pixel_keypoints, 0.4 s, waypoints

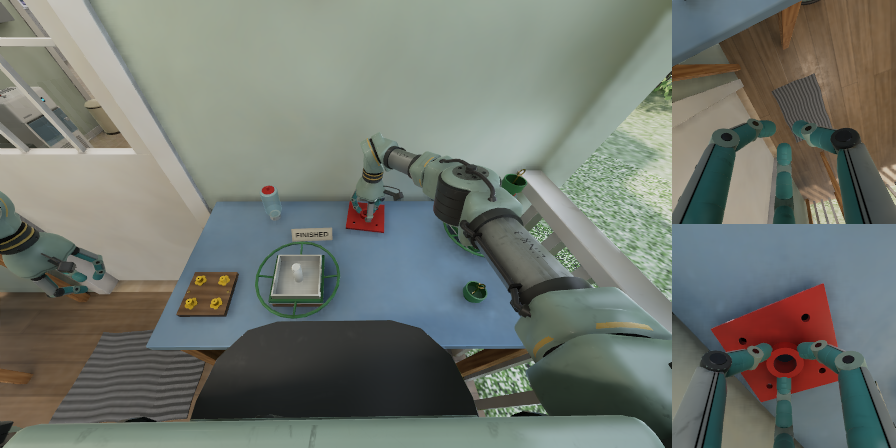R 106 -39 790, 0 66 75, -86 38 -34, 34, tips 0 -24 146, 22 13 146, -23 13 146. L -595 133 544, 0 66 75, 15 74 -65, 23, tips 0 20 147, 17 -10 146, -17 -10 147. Base. Camera 598, 0 -66 -75

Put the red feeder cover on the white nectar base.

R528427398529470409519477413t500512495i484491493m516491493 L201539500246593504254572496t500500499i500500500m500500500 B500500500
